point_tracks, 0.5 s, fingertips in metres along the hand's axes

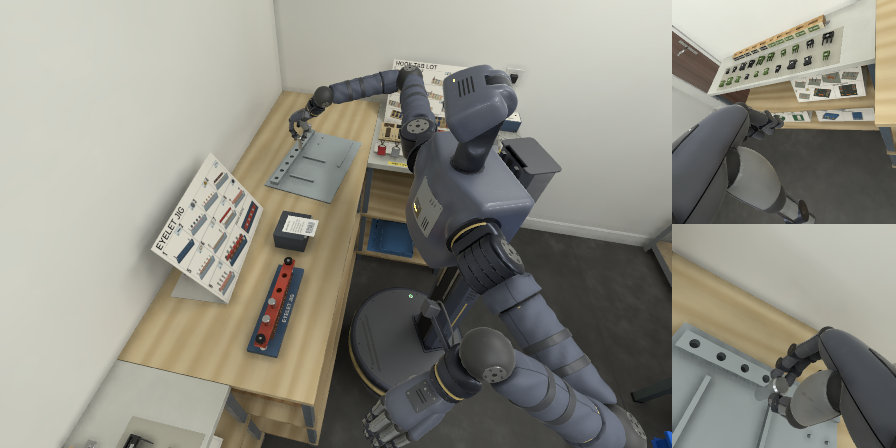R -149 -356 1378, -2 65 76, -90 -34 26, 13, tips 15 32 124, 24 60 126, 6 60 125, -11 43 56, -22 42 51. L 109 334 605, -2 65 76, 91 -31 29, 96, tips 15 12 123, 21 -106 124, 4 -106 125, -13 -107 122, -28 -104 102. Base. Camera 990, 2 -65 -76
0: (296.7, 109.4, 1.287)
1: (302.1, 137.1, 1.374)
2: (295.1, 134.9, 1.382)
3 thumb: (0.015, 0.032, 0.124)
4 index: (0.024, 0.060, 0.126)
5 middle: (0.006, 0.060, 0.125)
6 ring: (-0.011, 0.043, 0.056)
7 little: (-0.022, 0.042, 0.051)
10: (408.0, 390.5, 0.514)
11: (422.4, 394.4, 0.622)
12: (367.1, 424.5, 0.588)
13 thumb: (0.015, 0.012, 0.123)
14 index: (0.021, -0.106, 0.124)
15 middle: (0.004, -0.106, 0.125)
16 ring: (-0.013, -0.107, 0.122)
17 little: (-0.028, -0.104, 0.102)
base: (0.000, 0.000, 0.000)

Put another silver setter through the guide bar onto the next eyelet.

0: (292.6, 129.2, 1.202)
1: (297.3, 156.8, 1.291)
2: (292.5, 155.6, 1.295)
3 thumb: (0.020, 0.054, 0.116)
4 index: (0.021, 0.044, 0.120)
5 middle: (0.006, 0.052, 0.121)
6 ring: (-0.011, 0.043, 0.055)
10: (408.1, 390.7, 0.514)
11: (422.5, 394.5, 0.622)
12: (367.2, 424.7, 0.588)
